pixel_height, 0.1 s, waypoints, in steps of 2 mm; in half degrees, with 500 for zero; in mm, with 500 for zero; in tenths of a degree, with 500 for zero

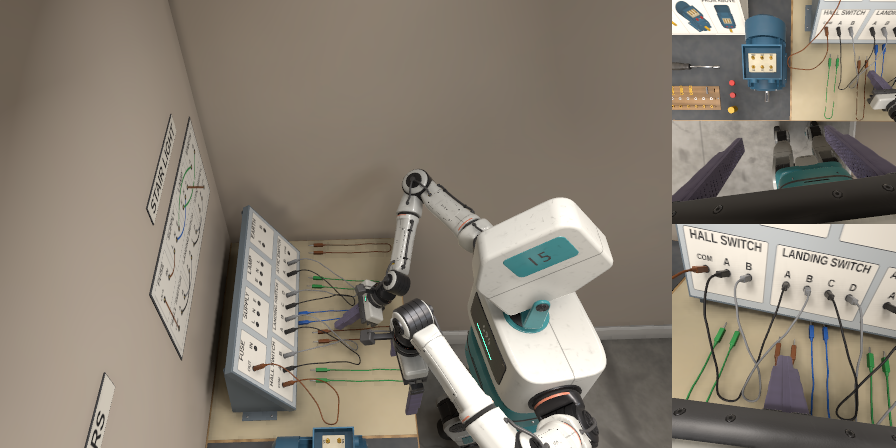R -24 1551 910, -63 77 -5, -9 0 100, 0. L 121 1198 562, 0 100 0, -17 0 99, 128. Base. Camera 2427, -2 76 65, 100 2 0

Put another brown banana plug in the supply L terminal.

R330330422500501500520 L402379615 B500500500
